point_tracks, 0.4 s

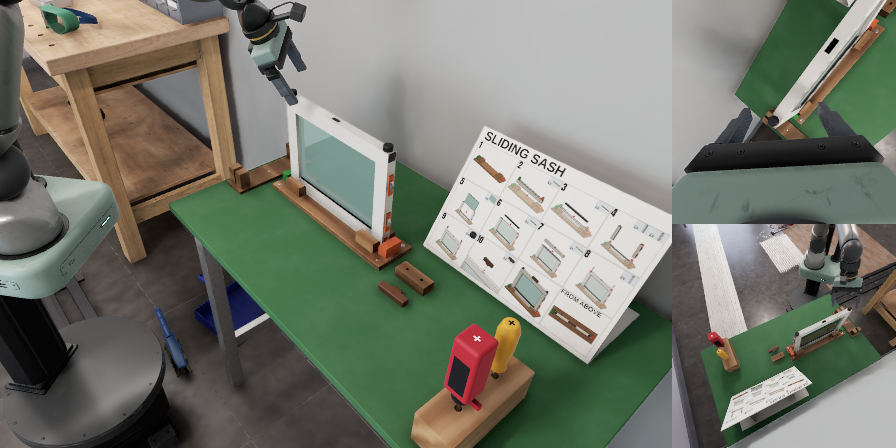R -84 -295 1064, 42 55 72, -13 82 -56, 95. Base. Camera 742, 0 -77 -63
0: (265.0, 33.6, 0.977)
1: (299.4, 63.1, 1.096)
2: (290.0, 99.9, 1.031)
base: (0.000, 0.000, 0.000)

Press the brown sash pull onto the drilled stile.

0: (273.3, 47.1, 0.941)
1: (311.7, 69.9, 1.056)
2: (291.0, 114.1, 1.015)
